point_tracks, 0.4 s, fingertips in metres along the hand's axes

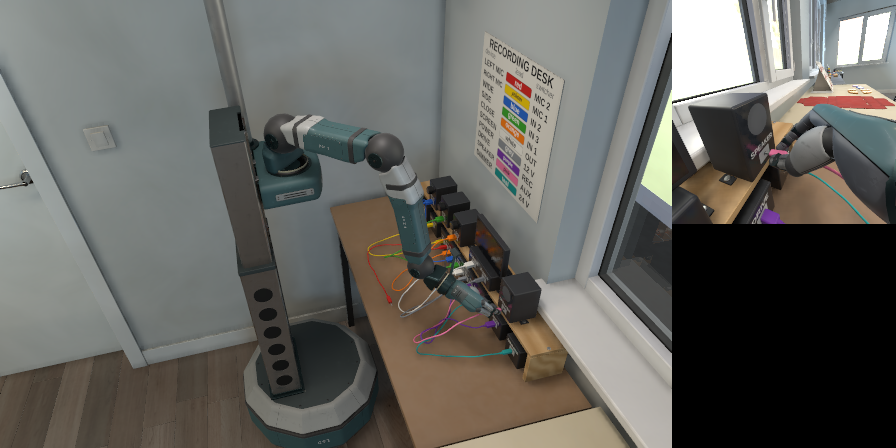R 443 238 1405, 83 41 38, 21 41 -89, 0, tips 16 36 124, 16 58 125, 7 45 64. Base. Camera 1219, -9 -79 -60
0: (462.3, 293.1, 1.358)
1: (491.8, 306.3, 1.413)
2: (495.4, 310.4, 1.396)
3 thumb: (0.016, 0.036, 0.124)
4 index: (0.016, 0.058, 0.125)
5 middle: (0.007, 0.045, 0.064)
base: (0.000, 0.000, 0.000)

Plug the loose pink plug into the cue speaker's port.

0: (464.6, 292.4, 1.360)
1: (494.0, 305.6, 1.416)
2: (497.5, 309.6, 1.398)
3 thumb: (0.017, 0.049, 0.120)
4 index: (0.018, 0.047, 0.122)
